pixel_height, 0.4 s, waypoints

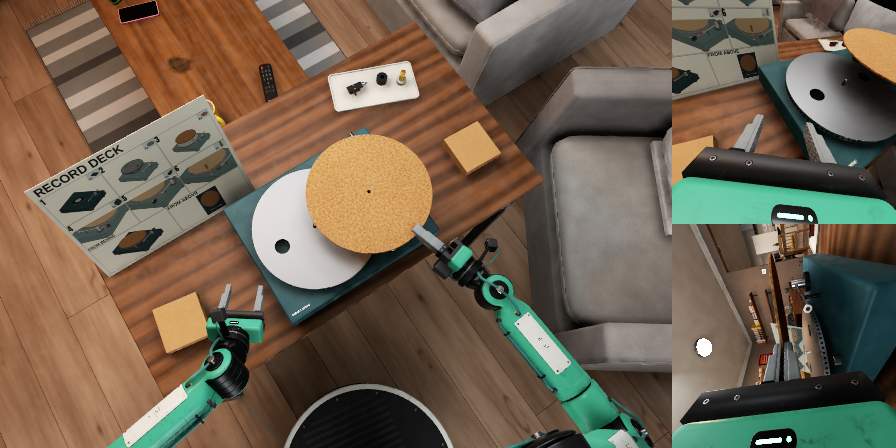R 188 1085 317, -75 0 66, 0 100 0, 3. L -197 1114 187, 4 55 84, 100 0 -5, 60. Base. Camera 1247, 0 96 29, 100 0 0

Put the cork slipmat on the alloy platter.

R378249153500497500497 L243291133
